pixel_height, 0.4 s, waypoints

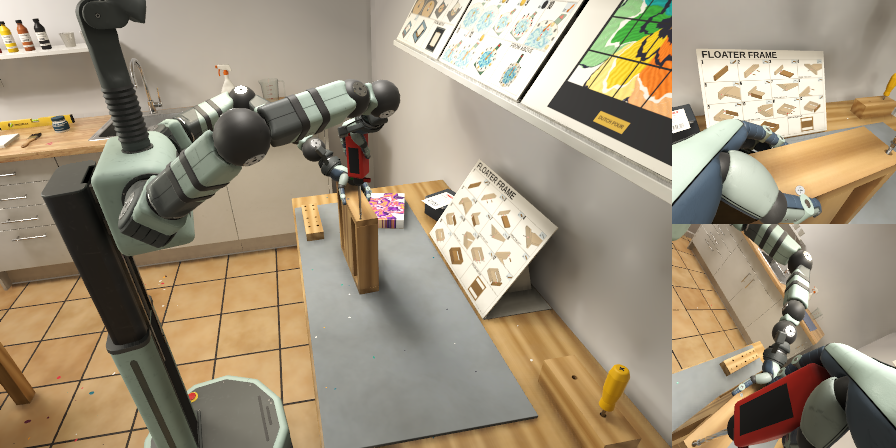R 14 383 924, -6 99 15, -40 -16 90, 25, tips -16 18 97, 18 51 103, 8 60 104, -11 60 103. L 19 567 1038, 9 62 -78, -97 -11 -20, 50, tips 13 -7 105, 19 -71 105, 3 -68 105, -11 -68 102. Base. Camera 816, -3 53 85, 100 7 0

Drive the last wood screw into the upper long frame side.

R351158425500500500485t526546481i498479489m498487495r502491498 L354199250500500500485t502460489i499526495m501512497r500501500 B500500500
